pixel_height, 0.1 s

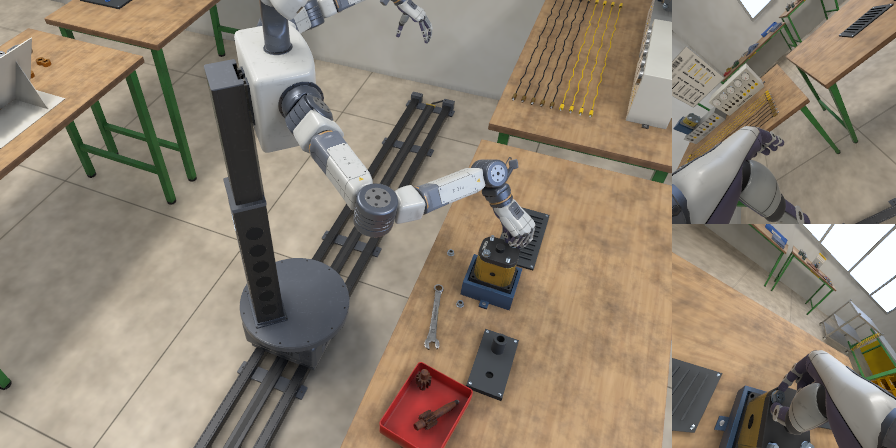R 436 1192 1044, -1 100 -1, 76 0 -65, 8, tips 15 30 124, 16 62 125, 7 44 63, -10 43 56, -22 42 51. L 255 1155 2054, 0 100 0, -92 0 39, 96, tips 15 10 123, 21 -103 125, 4 -104 126, -13 -104 122, -29 -103 103. Base. Camera 1372, -2 73 69, 100 3 0

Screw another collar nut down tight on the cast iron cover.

R513241180501446499502t500498500i500501500m500499503r500499502l501499500 L412036217500500500500t500500500i500500500m500500500r500500500l500500500 B500500500
